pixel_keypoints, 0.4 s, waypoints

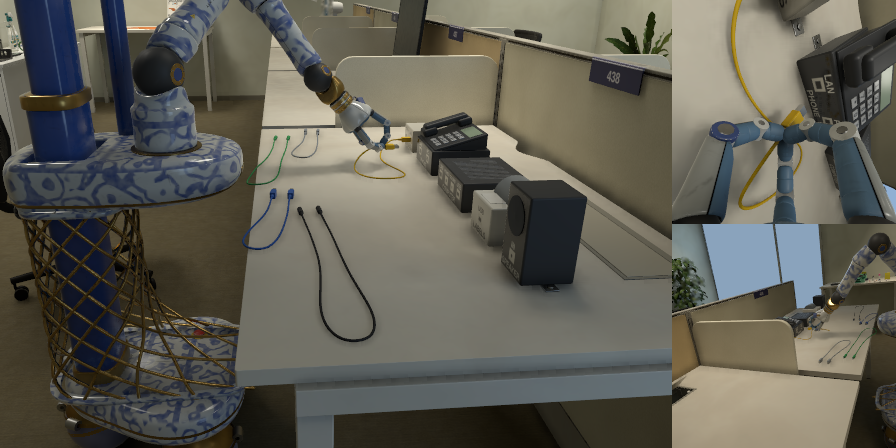R 126 -206 1578, 69 67 29, 50 -14 -86, 1, tips 0 -8 133, 5 4 130, -8 6 133. Base. Camera 1195, 0 -93 -37

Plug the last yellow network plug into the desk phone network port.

R529342519558390508560388512t500510493i492495494m512491491 B500500500
